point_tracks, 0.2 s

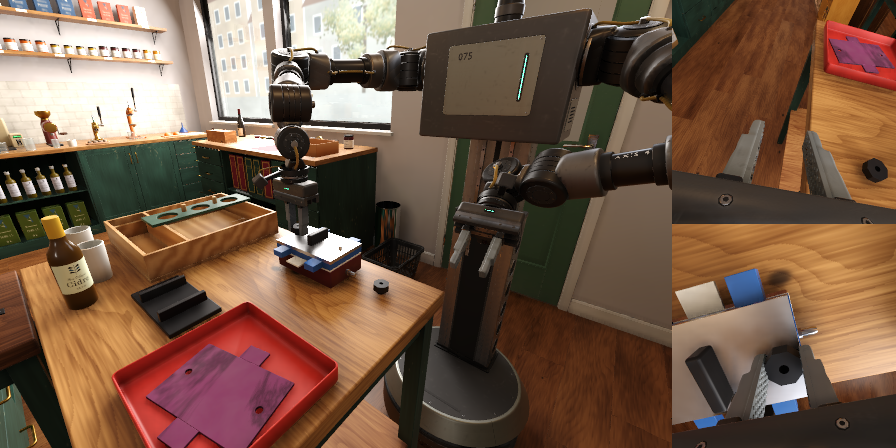R -94 10 753, 2 92 39, -74 -24 62, 30. L 233 71 533, -53 75 -39, -76 -23 60, 38. Camera 382, -2 -92 -38
0: (293.4, 179.6, 0.707)
1: (304.0, 229.8, 0.738)
2: (290.4, 224.6, 0.769)
10: (491.1, 212.9, 0.579)
11: (451.7, 258.8, 0.550)
12: (486.1, 269.1, 0.515)

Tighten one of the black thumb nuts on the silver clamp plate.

0: (293.7, 179.3, 0.707)
1: (298.0, 228.4, 0.744)
2: (296.0, 225.4, 0.762)
10: (491.1, 212.6, 0.580)
11: (451.7, 258.4, 0.550)
12: (486.1, 268.8, 0.515)
